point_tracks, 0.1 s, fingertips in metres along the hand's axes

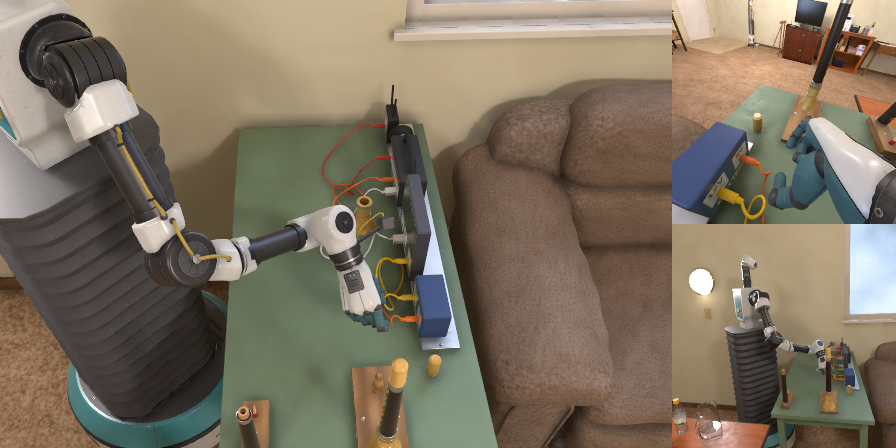R 102 187 1268, 45 57 68, 6 75 -66, 24, tips 16 20 106, 16 74 107, 7 43 74, -10 40 66, -21 39 60. Base. Camera 1922, 1 -65 -76
0: (359.7, 284.3, 1.186)
1: (383.3, 304.9, 1.283)
2: (385.6, 322.9, 1.254)
3 thumb: (0.016, 0.020, 0.106)
4 index: (0.016, 0.074, 0.107)
5 middle: (0.007, 0.043, 0.074)
6 ring: (-0.010, 0.040, 0.066)
7 little: (-0.021, 0.039, 0.060)
base: (0.000, 0.000, 0.000)

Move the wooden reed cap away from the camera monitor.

0: (367.3, 290.9, 1.176)
1: (387.5, 310.1, 1.276)
2: (391.8, 328.2, 1.247)
5 middle: (0.007, 0.043, 0.073)
